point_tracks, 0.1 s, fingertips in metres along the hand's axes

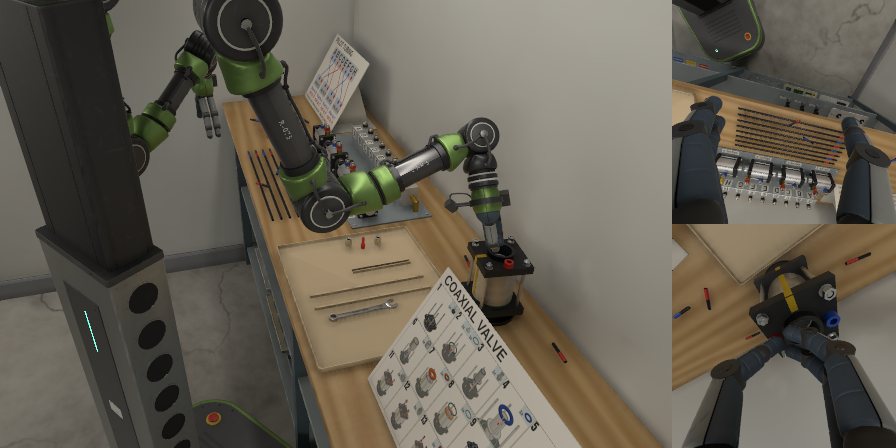R 342 41 1221, 31 76 58, 15 -64 75, 0, tips 0 -9 145, 12 9 147, -12 8 147. L -365 -286 1599, -1 83 55, -44 -50 75, 126, tips 0 75 145, 12 -74 147, -12 -74 147. Base. Camera 1780, 1 -83 -55
0: (485.1, 198.7, 1.152)
1: (493.9, 245.4, 1.214)
2: (493.4, 239.1, 1.229)
3 thumb: (0.000, -0.009, 0.145)
4 index: (0.012, 0.009, 0.147)
5 middle: (-0.012, 0.008, 0.147)
10: (200.1, 80.2, 1.532)
11: (198.8, 112.5, 1.653)
12: (212.6, 131.4, 1.544)
13 thumb: (0.000, 0.075, 0.145)
14 index: (0.012, -0.074, 0.147)
15 middle: (-0.012, -0.074, 0.147)
base: (0.000, 0.000, 0.000)

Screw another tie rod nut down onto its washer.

0: (475.1, 200.6, 1.158)
1: (493.1, 242.1, 1.221)
2: (494.9, 234.9, 1.233)
5 middle: (-0.012, 0.008, 0.146)
10: (200.2, 80.2, 1.533)
11: (198.9, 112.4, 1.653)
12: (212.7, 131.3, 1.544)
